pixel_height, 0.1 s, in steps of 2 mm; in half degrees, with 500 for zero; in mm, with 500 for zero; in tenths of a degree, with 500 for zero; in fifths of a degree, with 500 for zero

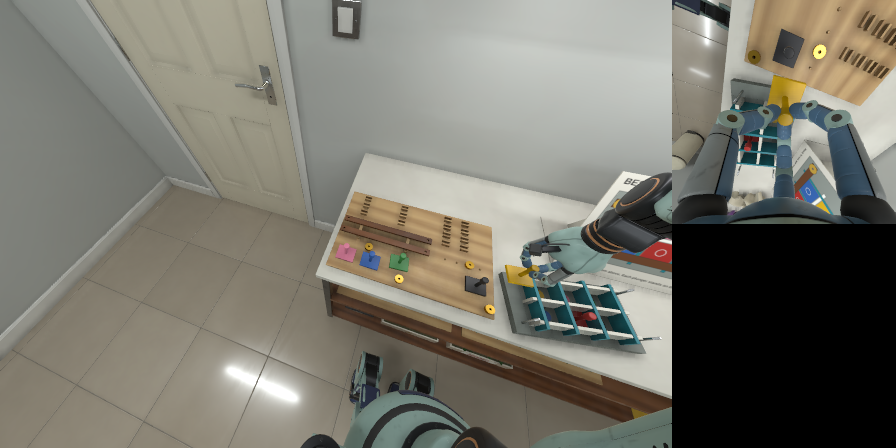R 472 505 194, 0 100 2, 47 -1 88, 11, tips 0 -13 145, 14 8 145, -10 6 146. Base. Head 19 58. Camera 1473, 0 84 54, 100 0 0

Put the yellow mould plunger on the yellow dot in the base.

R564273482500496499499t500521487i474486481m526484479 B500500500
